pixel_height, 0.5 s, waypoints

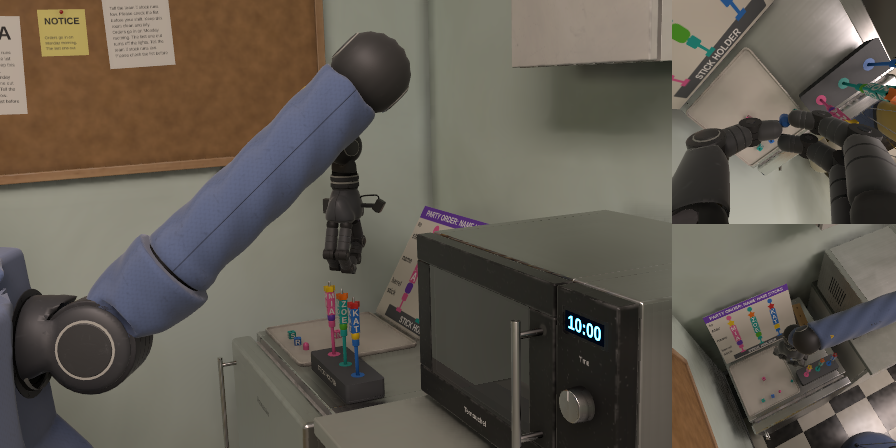R 7 402 1638, -1 100 2, -40 1 -92, 0, tips 0 -14 159, 15 14 161, -15 3 156. Base. Camera 597, -1 18 98, 100 5 0

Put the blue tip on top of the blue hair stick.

R350262234498585504500t500509495i500489495m500500500 B500500500
